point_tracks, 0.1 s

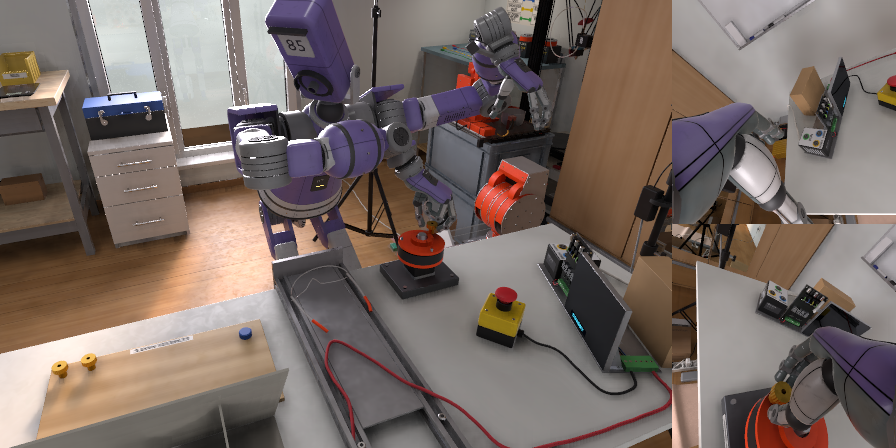R 224 -1 1105, 0 87 50, 94 16 -29, 27, tips 15 25 124, 24 68 125, 6 68 125, -10 40 59. L 430 -251 1130, 1 87 50, -69 -36 63, 96, tips 15 12 123, 21 -106 124, 4 -106 125, -13 -107 122. Base. Camera 688, -1 -87 -50
0: (436.1, 175.4, 1.046)
1: (420.5, 220.8, 1.112)
2: (440.8, 224.1, 1.098)
3: (0.015, 0.025, 0.124)
4: (0.024, 0.068, 0.125)
5: (0.006, 0.068, 0.125)
6: (-0.010, 0.040, 0.059)
10: (524.4, 66.5, 1.070)
11: (492.8, 113.1, 1.166)
12: (538.0, 123.6, 1.094)
13: (0.015, 0.012, 0.123)
14: (0.021, -0.106, 0.124)
15: (0.004, -0.106, 0.125)
16: (-0.013, -0.107, 0.122)
base: (0.000, 0.000, 0.000)

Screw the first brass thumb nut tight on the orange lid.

0: (436.2, 175.1, 1.044)
1: (421.0, 222.8, 1.102)
2: (441.1, 221.6, 1.106)
5: (0.006, 0.069, 0.125)
6: (-0.010, 0.040, 0.063)
10: (524.4, 66.6, 1.070)
11: (492.8, 113.2, 1.166)
12: (538.1, 123.8, 1.094)
